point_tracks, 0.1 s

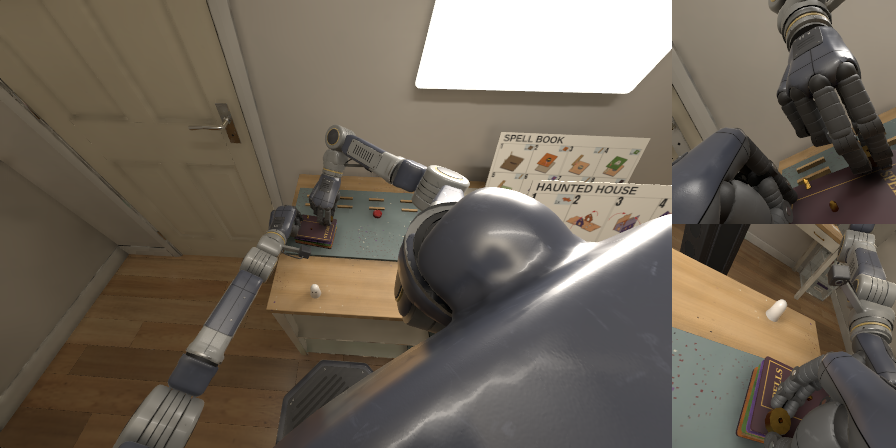R -21 -21 726, 0 62 78, -42 71 -56, 21, tips 15 30 124, 24 66 125, 6 65 126, -10 41 66, -21 39 59. L -115 -15 733, 25 1 97, 1 100 -1, 0, tips 21 -44 80, 17 -49 125, 6 -43 74, -10 -40 66, -22 -39 60. Base. Head -41 52. Camera 628, 0 -62 -79
0: (327.5, 188.7, 0.632)
1: (331.1, 212.0, 0.738)
2: (325.6, 220.8, 0.715)
3: (0.015, 0.030, 0.124)
4: (0.024, 0.066, 0.125)
5: (0.006, 0.065, 0.126)
6: (-0.010, 0.041, 0.066)
7: (-0.021, 0.039, 0.059)
10: (281.4, 217.1, 0.617)
11: (299.3, 221.5, 0.733)
12: (299.3, 215.3, 0.733)
13: (0.021, -0.044, 0.080)
14: (0.017, -0.049, 0.125)
15: (0.006, -0.043, 0.074)
16: (-0.010, -0.040, 0.066)
17: (-0.022, -0.039, 0.060)
base: (0.000, 0.000, 0.000)
head: (-0.720, 0.902)

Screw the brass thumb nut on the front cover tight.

0: (327.8, 188.9, 0.633)
1: (331.1, 214.3, 0.733)
2: (326.2, 218.6, 0.722)
3: (0.016, 0.040, 0.121)
4: (0.023, 0.059, 0.124)
5: (0.006, 0.061, 0.123)
6: (-0.010, 0.041, 0.063)
7: (-0.021, 0.040, 0.057)
10: (281.6, 217.5, 0.619)
11: (299.4, 222.0, 0.735)
12: (299.3, 215.8, 0.735)
14: (0.017, -0.047, 0.124)
17: (-0.022, -0.039, 0.061)
head: (-0.719, 0.902)
